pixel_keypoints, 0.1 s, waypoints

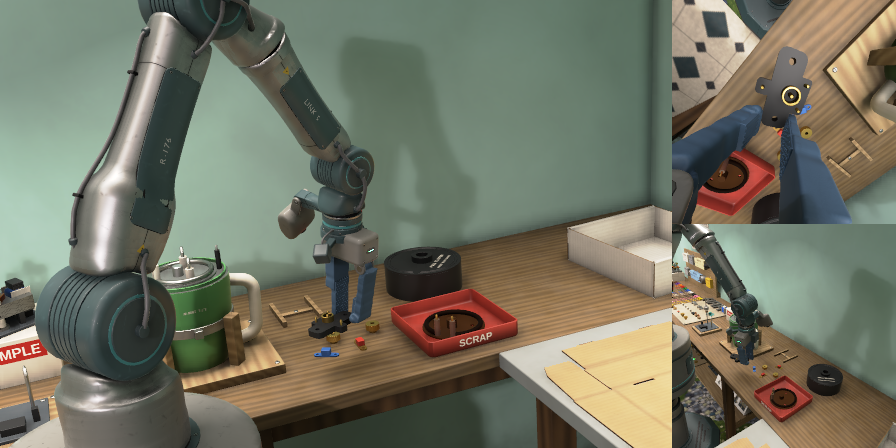R 11 140 1450, 1 92 39, -73 -26 63, 28. Camera 681, -10 -95 -31

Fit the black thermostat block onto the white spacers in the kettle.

R461438495465544500455541483
